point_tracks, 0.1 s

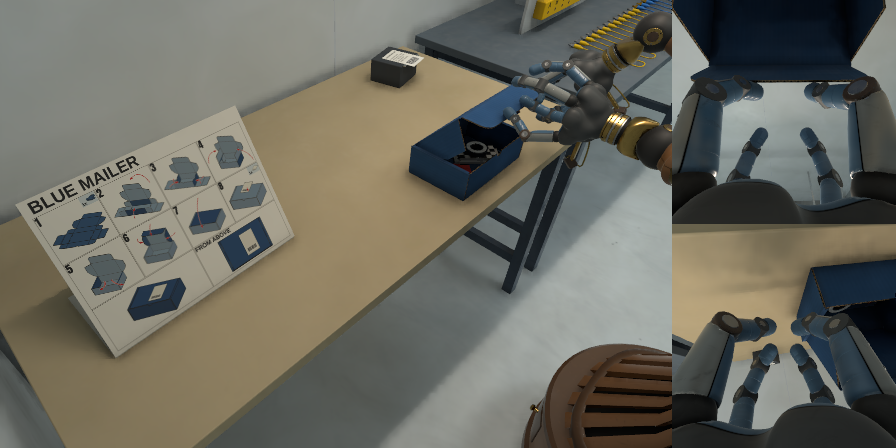R 523 -298 1246, -54 38 75, -84 -35 -42, 34, tips 0 -27 179, 26 0 178, 0 26 178, -26 0 178. L 401 -281 1045, -71 -49 50, -51 85 12, 77, tips 0 49 179, 49 0 179, 0 -48 179, -48 0 179. Base. Camera 748, -1 -74 -68
0: (584.1, 77.6, 1.156)
1: (547.6, 110.7, 1.258)
2: (533.6, 101.2, 1.235)
3: (0.000, -0.027, 0.179)
4: (0.026, 0.000, 0.178)
5: (0.000, 0.026, 0.178)
6: (-0.026, 0.000, 0.178)
10: (577.2, 112.9, 0.985)
11: (510.7, 111.5, 1.051)
12: (535.9, 71.0, 1.039)
13: (0.000, 0.049, 0.179)
14: (0.049, 0.000, 0.179)
15: (0.000, -0.048, 0.179)
16: (-0.048, 0.000, 0.179)
base: (0.000, 0.000, 0.000)

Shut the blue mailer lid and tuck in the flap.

0: (576.0, 71.1, 1.179)
1: (548.0, 113.9, 1.273)
2: (524.6, 98.3, 1.241)
3: (0.000, -0.044, 0.179)
4: (0.045, 0.000, 0.178)
5: (0.000, 0.045, 0.178)
6: (-0.045, 0.000, 0.178)
10: (576.6, 113.0, 0.986)
11: (510.1, 111.6, 1.051)
12: (535.5, 71.1, 1.040)
14: (0.051, 0.002, 0.180)
15: (0.000, -0.049, 0.178)
16: (-0.049, 0.000, 0.179)
